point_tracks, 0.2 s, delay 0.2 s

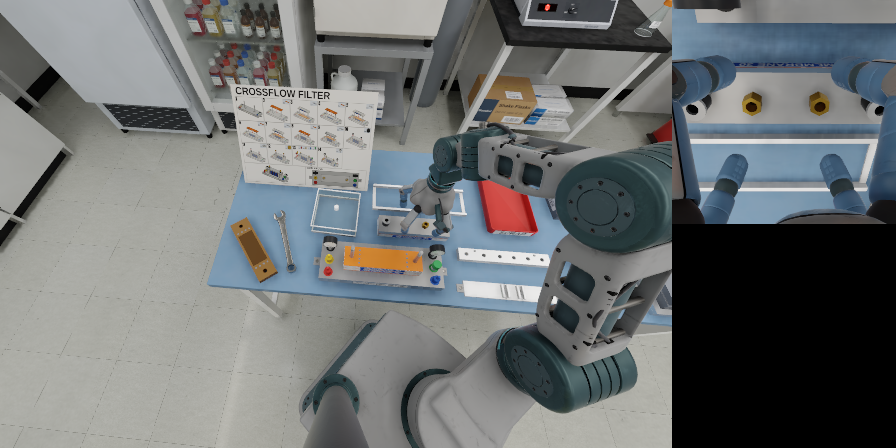R 238 -19 753, 0 47 88, -65 -68 35, 100, tips 0 -60 158, 59 0 158, 0 59 158, -59 0 158. Base. Head 43 62. Camera 744, 0 -46 -89
0: (432.5, 192.2, 0.647)
1: (435.0, 230.7, 0.731)
2: (403.1, 202.6, 0.774)
3: (0.000, -0.060, 0.158)
4: (0.059, 0.000, 0.158)
5: (0.000, 0.059, 0.158)
6: (-0.059, 0.000, 0.158)
base: (0.000, 0.000, 0.000)
head: (0.758, 1.087)

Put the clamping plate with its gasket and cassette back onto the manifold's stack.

0: (431.4, 193.6, 0.651)
1: (434.0, 231.7, 0.736)
2: (402.4, 203.5, 0.779)
5: (0.000, 0.060, 0.158)
6: (-0.060, 0.000, 0.158)
